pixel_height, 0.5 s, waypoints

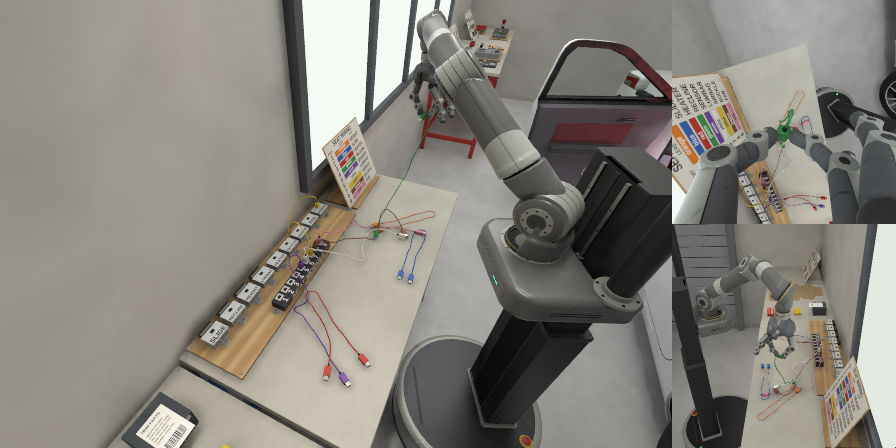R 338 505 1258, 7 100 -3, 71 -7 -70, 13, tips 0 -20 176, 30 95 176, 0 17 178, -30 94 176. Base. Camera 951, 0 65 76, 100 1 0

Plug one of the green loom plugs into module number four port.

R424108451500499500487t500506498i500499500m500491497r500500500 B500500500
